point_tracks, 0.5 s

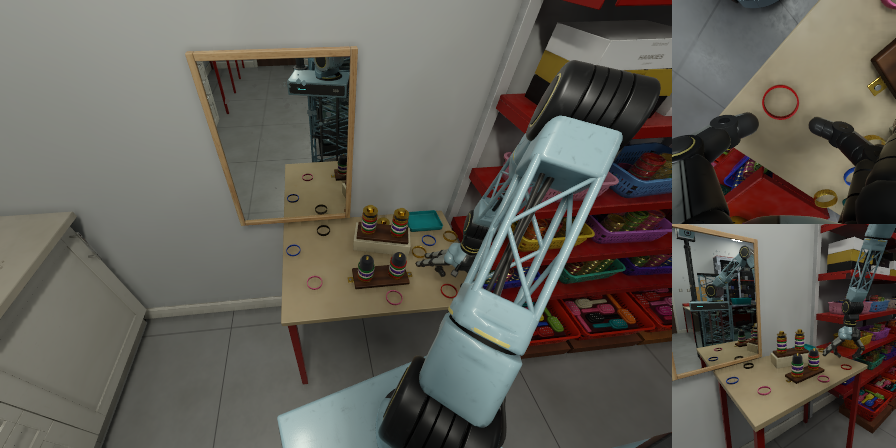R 419 201 1047, -2 71 71, -74 -48 46, 57, tips 0 -41 166, 30 125 157, 0 39 168, -30 121 160. Base. Camera 956, 0 -71 -71
0: (462.9, 258.3, 0.962)
1: (462.1, 285.4, 1.029)
2: (442.0, 273.0, 1.065)
3: (0.000, -0.041, 0.166)
4: (0.030, 0.125, 0.157)
5: (0.000, 0.039, 0.168)
6: (-0.030, 0.121, 0.160)
base: (0.000, 0.000, 0.000)

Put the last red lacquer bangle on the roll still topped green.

0: (462.1, 262.7, 0.976)
1: (461.5, 289.1, 1.043)
2: (441.6, 276.7, 1.079)
3: (0.000, -0.042, 0.166)
4: (0.030, 0.124, 0.157)
6: (-0.030, 0.126, 0.156)
